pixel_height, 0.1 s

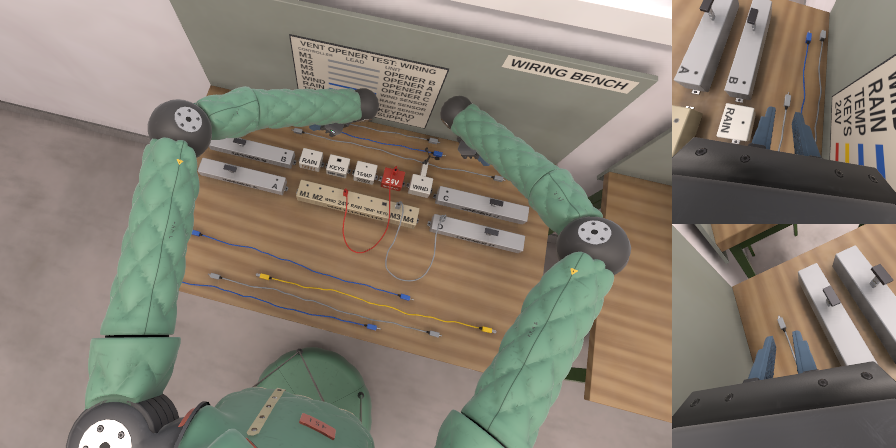R 446 1140 532, 61 74 -27, -43 2 -90, 25. L -66 1144 651, -64 74 18, 27 0 96, 25. Base. Camera 1265, 0 96 28, 100 0 0

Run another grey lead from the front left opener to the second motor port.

R486160093491497485500 L314125089505501517500 B500500500
